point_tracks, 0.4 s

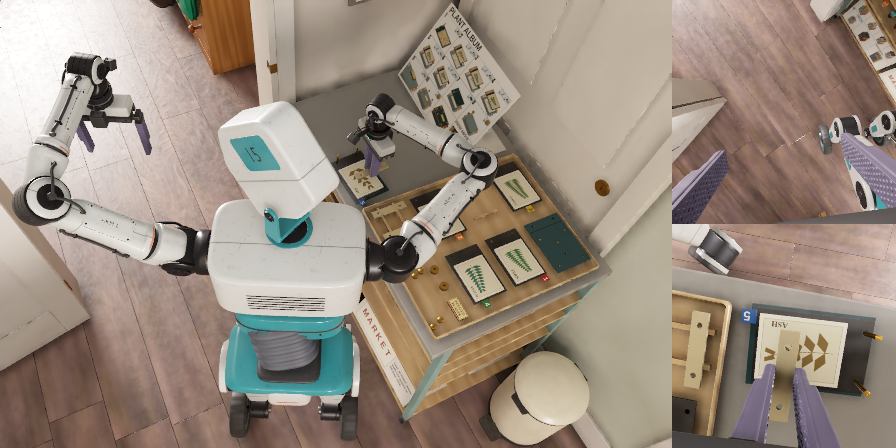R 105 -163 1754, -4 53 85, -46 -76 45, 21. L -530 -188 1452, -4 52 85, 100 4 3, 128. Base. Camera 1476, 4 -52 -85
0: (374.4, 141.9, 1.652)
1: (373.8, 173.0, 1.745)
2: (367.0, 163.0, 1.763)
10: (104.2, 113.0, 1.349)
11: (148.8, 147.6, 1.454)
12: (87.8, 144.9, 1.450)
base: (0.000, 0.000, 0.000)

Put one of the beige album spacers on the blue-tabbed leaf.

0: (360.6, 120.5, 1.692)
1: (360.1, 150.6, 1.787)
2: (354.8, 143.2, 1.801)
10: (104.2, 113.0, 1.349)
11: (148.8, 147.6, 1.453)
12: (87.8, 145.0, 1.450)
